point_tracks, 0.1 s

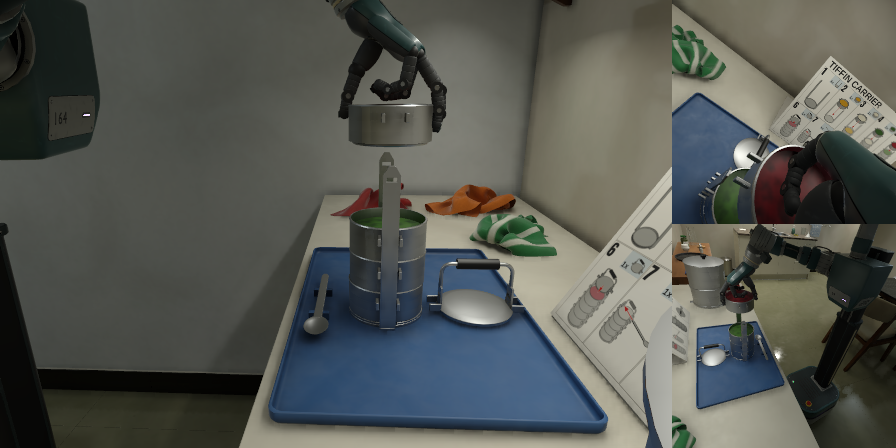R 65 -147 579, -13 94 31, 99 15 -4, 64, tips 7 -6 123, 19 31 85, 3 116 124, -15 113 119, -18 33 81. Camera 325, -1 -95 -30
0: (399.0, 17.4, 0.542)
1: (352.5, 109.9, 0.581)
2: (414.3, 118.6, 0.577)
3: (0.007, -0.006, 0.123)
4: (0.019, 0.031, 0.085)
5: (0.003, 0.116, 0.124)
6: (-0.015, 0.113, 0.119)
7: (-0.018, 0.033, 0.081)

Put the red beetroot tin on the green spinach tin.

0: (398.2, 18.3, 0.549)
1: (357.7, 110.2, 0.589)
2: (407.9, 117.3, 0.585)
3: (0.004, 0.022, 0.124)
4: (0.019, 0.031, 0.086)
5: (0.004, 0.099, 0.127)
6: (-0.013, 0.098, 0.123)
7: (-0.017, 0.033, 0.081)
